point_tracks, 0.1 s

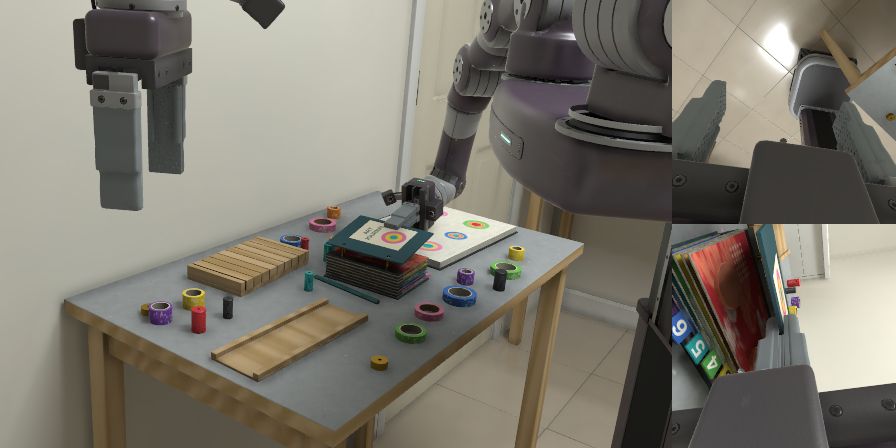R 105 6 1339, -55 42 -72, -5 -88 -47, 2. L -147 -39 566, -6 95 32, 8 -32 95, 94. Base. Camera 515, 6 -95 -32
0: (422.6, 200.3, 1.426)
1: (392.6, 231.5, 1.344)
2: (392.4, 220.9, 1.334)
10: (141.0, 12.1, 0.527)
11: (166.9, 156.0, 0.619)
12: (118.3, 193.2, 0.512)
base: (0.000, 0.000, 0.000)

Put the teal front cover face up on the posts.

0: (422.5, 201.2, 1.427)
1: (392.4, 232.2, 1.345)
2: (392.3, 222.7, 1.335)
10: (141.2, 12.2, 0.527)
11: (166.9, 156.0, 0.620)
12: (118.3, 193.3, 0.512)
